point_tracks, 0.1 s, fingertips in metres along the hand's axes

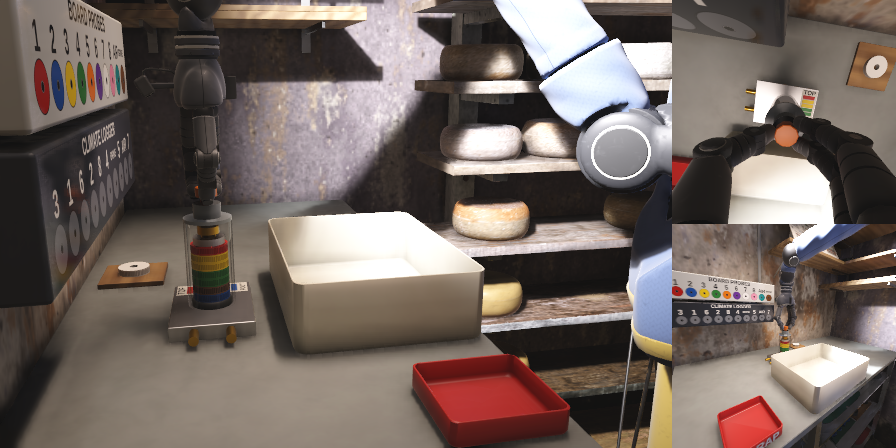R -187 -55 879, 1 97 25, -28 -23 93, 21, tips 0 -22 177, 15 21 178, -15 22 178. Base. Camera 1222, -1 -97 -24
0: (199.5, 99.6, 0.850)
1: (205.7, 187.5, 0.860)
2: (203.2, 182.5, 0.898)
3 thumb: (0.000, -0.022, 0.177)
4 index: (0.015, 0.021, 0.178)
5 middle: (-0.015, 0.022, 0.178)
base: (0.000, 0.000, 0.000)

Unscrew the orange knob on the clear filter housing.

0: (200.6, 99.4, 0.850)
1: (210.0, 185.9, 0.870)
2: (201.1, 183.5, 0.889)
3 thumb: (0.000, -0.010, 0.172)
4 index: (0.015, 0.013, 0.175)
5 middle: (-0.015, 0.013, 0.175)
